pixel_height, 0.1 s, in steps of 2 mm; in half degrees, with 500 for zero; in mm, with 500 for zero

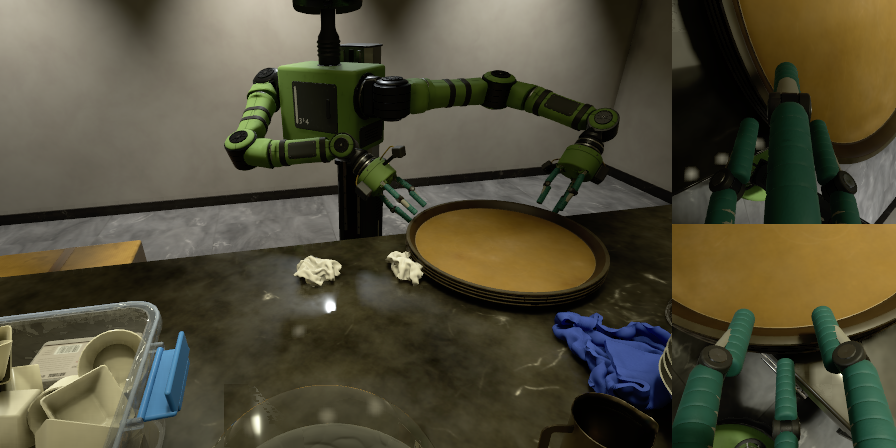R 171 423 895, 69 54 -47, -26 -42 -87, 44. L 500 422 899, -57 70 -43, -57 -71 -42, 44. Camera 1333, -1 45 89, 100 3 0

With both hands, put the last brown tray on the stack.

R407193474500500500519 L558187476501500500520
